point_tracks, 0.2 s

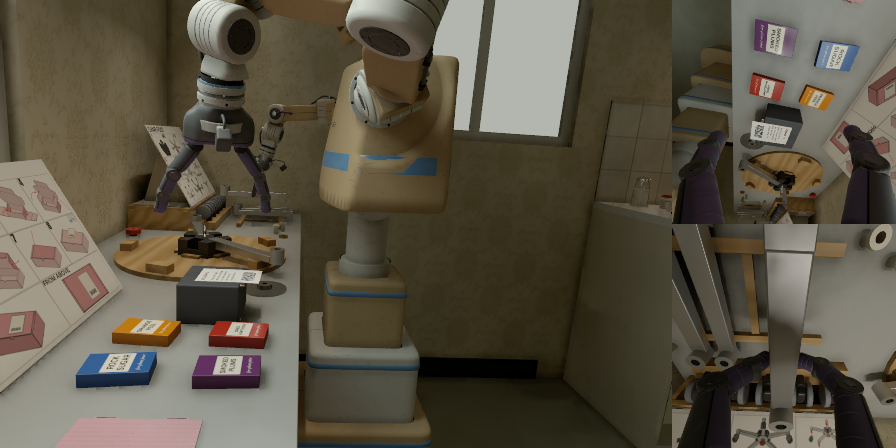R -307 -118 1694, -32 93 17, 7 20 -98, 23, tips 0 -20 145, 0 19 146. L -175 -29 653, -17 87 46, -94 0 -35, 126, tips 0 75 146, 0 -74 147. Base. Camera 1125, 6 -98 -19
0: (262.9, 161.4, 1.675)
1: (254.2, 191.0, 1.715)
2: (253.0, 192.5, 1.673)
3: (0.000, -0.020, 0.145)
4: (0.000, 0.019, 0.146)
10: (218.9, 122.7, 0.597)
11: (160.9, 202.4, 0.627)
12: (264.5, 203.5, 0.679)
13: (0.000, 0.075, 0.146)
14: (0.000, -0.074, 0.147)
base: (0.000, 0.000, 0.000)

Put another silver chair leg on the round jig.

0: (253.8, 156.3, 1.613)
1: (244.7, 187.5, 1.645)
2: (243.8, 188.4, 1.618)
3: (0.000, 0.012, 0.127)
4: (0.000, -0.026, 0.117)
10: (218.5, 122.8, 0.597)
11: (160.5, 202.5, 0.627)
12: (264.2, 203.6, 0.679)
